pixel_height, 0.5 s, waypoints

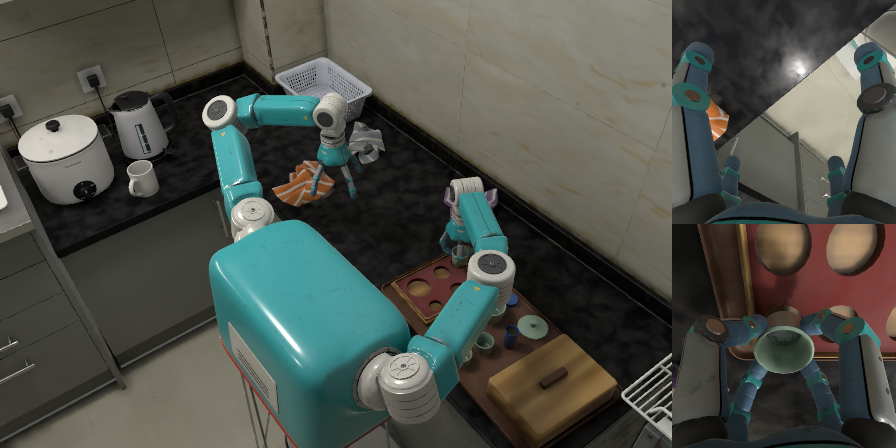R 249 1194 1120, 0 100 0, -97 0 25, 39, tips 0 -27 123, 26 0 123, 0 26 123, -26 0 123. L -69 1017 1233, 0 100 1, 59 1 -81, 126, tips 0 73 123, 73 0 123, 0 -73 123, -73 0 123. Base. Camera 1259, -5 69 72, 100 7 0

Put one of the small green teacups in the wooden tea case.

R459254057500500500485t500511496i482500493m500483493r518500493 L335180242
